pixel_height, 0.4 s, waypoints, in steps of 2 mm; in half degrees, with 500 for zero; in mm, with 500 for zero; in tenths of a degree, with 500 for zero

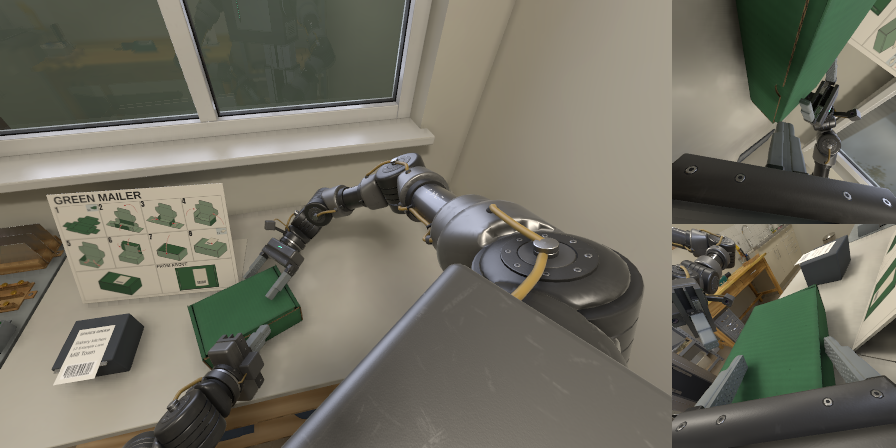R -197 618 391, -57 34 -75, -70 26 66, 100. L -156 588 255, 27 42 87, -32 -81 49, 0. Base. Camera 1468, 0 71 70, 100 0 0

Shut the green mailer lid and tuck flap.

R260285422510495510499 L247340457500500500500 B500500500
